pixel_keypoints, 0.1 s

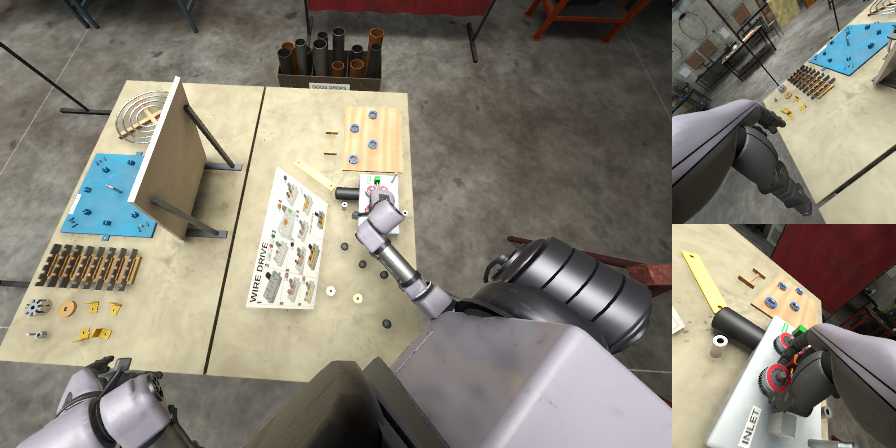R 135 -57 823, 0 32 95, 15 -94 32, 21, tips 15 22 124, 23 71 125, 5 45 63, -12 43 56, -28 40 51. L -441 314 480, 0 32 95, 99 16 -6, 96, tips 15 12 123, 26 -105 124, 5 -106 125, -16 -106 122, -40 -102 103. Base. Camera 842, 0 -32 -95

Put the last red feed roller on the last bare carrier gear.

R541454499535480502536471497t501503499i499496500m500500500r500499500l500500500 L231750501320725500270709501
